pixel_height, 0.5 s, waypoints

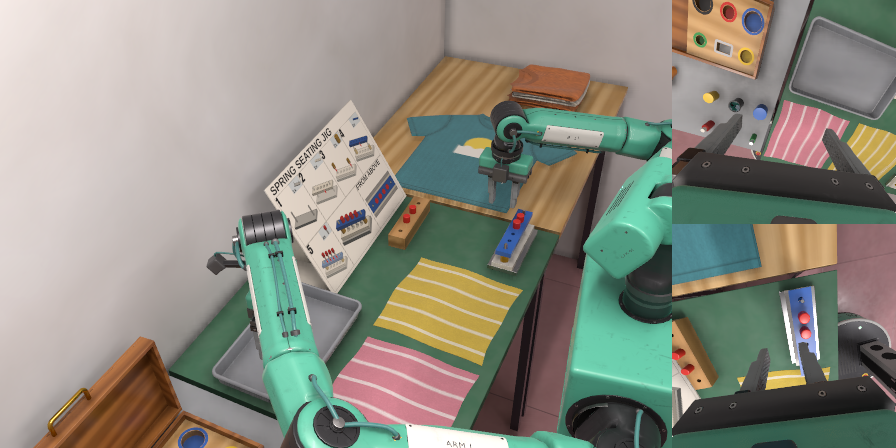R 321 1066 1410, 1 100 -1, 88 -1 -47, 40. L -158 940 907, 0 100 0, 33 0 94, 110. Base. Camera 1200, -4 62 78, 100 6 0

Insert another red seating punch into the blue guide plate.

R421196088500500500500 L279328260500500500500 B500500500
